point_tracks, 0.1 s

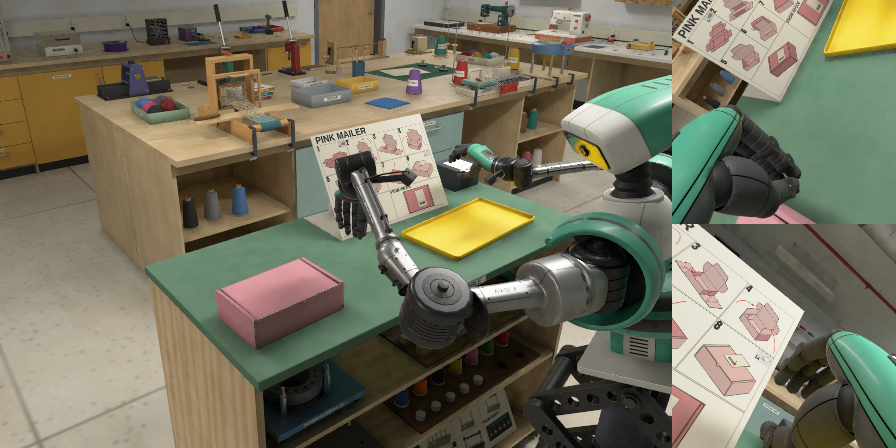R 364 -171 1759, -49 30 82, -40 -91 10, 36, tips 15 22 124, 21 72 125, 4 72 125, -13 73 122, -27 75 109. L 53 17 1264, 0 88 48, -3 48 -88, 0, tips 15 -41 124, 21 -51 126, 4 -50 125, -12 -51 122, -27 -53 109. Base. Camera 734, 0 -90 -43
0: (483.4, 150.1, 1.661)
1: (459.5, 174.5, 1.757)
2: (451.8, 157.8, 1.762)
3: (0.015, 0.022, 0.124)
4: (0.021, 0.072, 0.125)
5: (0.004, 0.072, 0.125)
6: (-0.013, 0.073, 0.122)
7: (-0.027, 0.075, 0.109)
10: (360.9, 180.2, 1.206)
11: (359.6, 233.0, 1.255)
12: (359.5, 228.5, 1.273)
13: (0.015, -0.041, 0.124)
14: (0.021, -0.051, 0.126)
15: (0.004, -0.050, 0.125)
16: (-0.012, -0.051, 0.122)
17: (-0.027, -0.053, 0.109)
base: (0.000, 0.000, 0.000)

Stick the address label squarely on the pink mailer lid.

0: (483.4, 150.0, 1.660)
1: (459.5, 174.4, 1.755)
2: (451.8, 157.8, 1.761)
7: (-0.028, 0.075, 0.109)
10: (360.6, 180.4, 1.205)
11: (359.3, 233.3, 1.254)
12: (359.3, 228.8, 1.272)
13: (0.015, -0.044, 0.123)
14: (0.021, -0.048, 0.125)
15: (0.004, -0.048, 0.124)
base: (-0.010, -0.046, -0.004)
